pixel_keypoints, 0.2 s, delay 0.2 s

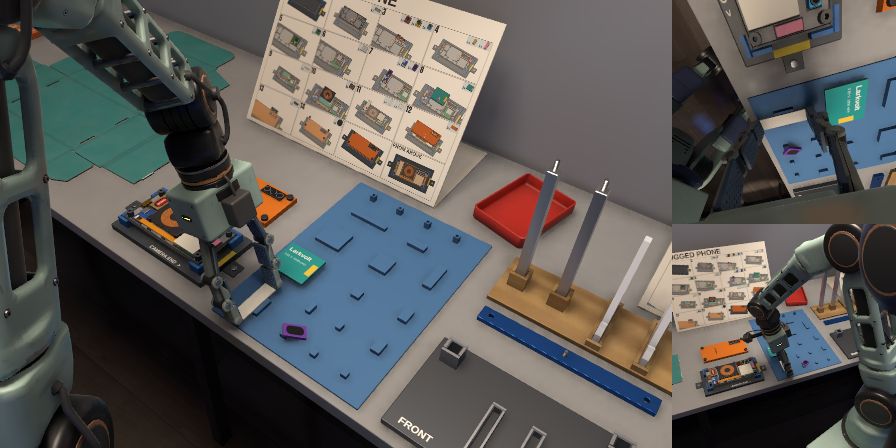R -115 92 834, 21 81 54, 61 -54 58, 67. Base. Camera 671, 1 -73 -68

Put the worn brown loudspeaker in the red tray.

R388491499389632495439568503 B500500500
